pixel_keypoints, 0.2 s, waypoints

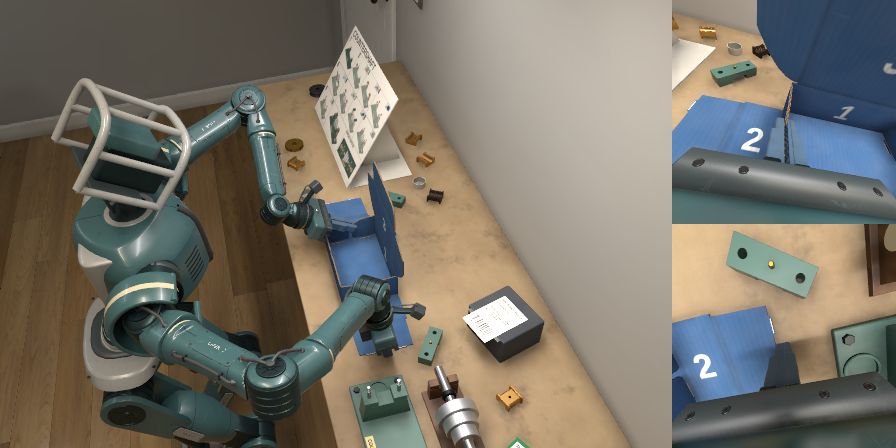R 111 276 1417, 20 68 71, 20 68 -71, 0. L 37 6 1655, 88 19 43, 21 67 -72, 2. Base. Camera 1203, -7 -72 -69

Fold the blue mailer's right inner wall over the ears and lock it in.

R541636495547675498550686498 L471489500514506502513500499 B500500500
